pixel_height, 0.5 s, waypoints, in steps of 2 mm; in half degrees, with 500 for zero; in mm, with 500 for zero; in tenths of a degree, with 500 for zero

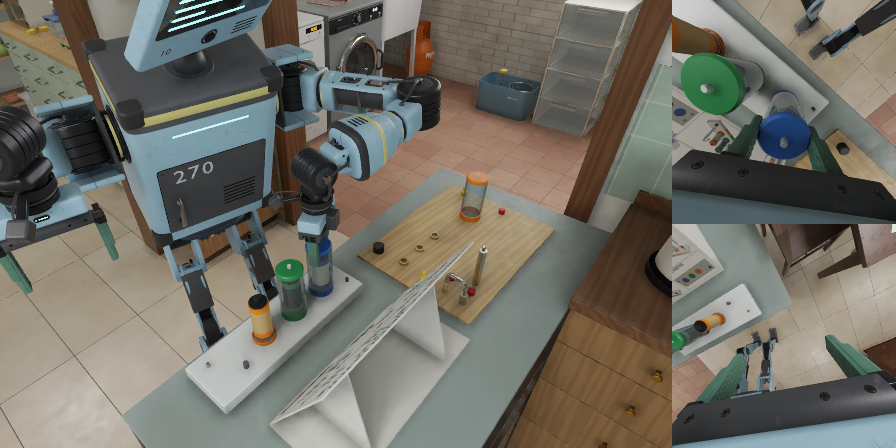R -409 466 486, 0 100 0, -83 0 -56, 110. L -51 673 741, 0 100 -1, 28 1 96, 59. Base. Camera 1650, -1 63 78, 100 2 0

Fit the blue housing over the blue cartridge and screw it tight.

R069266592500500500500 L317250489501621500491 B500500500
